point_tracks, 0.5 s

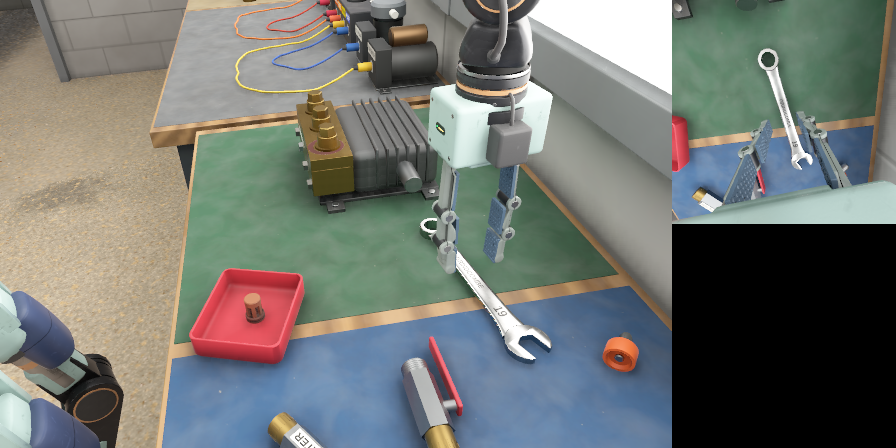R 151 25 591, 5 81 58, 96 -20 20, 45. Base. Camera 1275, -6 -81 -58
0: (482.1, 149.6, 0.522)
1: (443.5, 251.9, 0.585)
2: (496.7, 239.8, 0.598)
base: (0.000, 0.000, 0.000)

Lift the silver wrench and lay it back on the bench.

0: (485.1, 156.1, 0.522)
1: (446.7, 258.3, 0.584)
2: (498.9, 244.9, 0.598)
